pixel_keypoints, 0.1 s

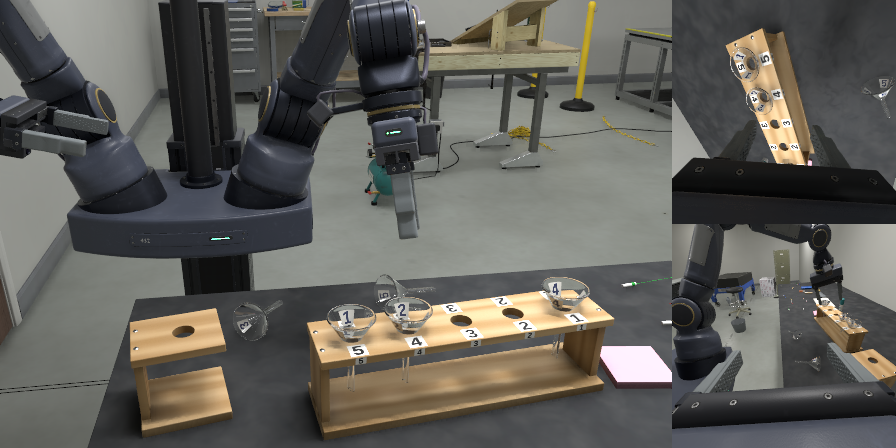R -341 -121 842, 97 17 17, 10 37 -92, 110. L 86 0 724, 14 99 8, 16 -11 98, 70. Camera 485, -1 -92 -40

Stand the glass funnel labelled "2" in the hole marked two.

R161342500265352500240386500 L544378454581515459564544463
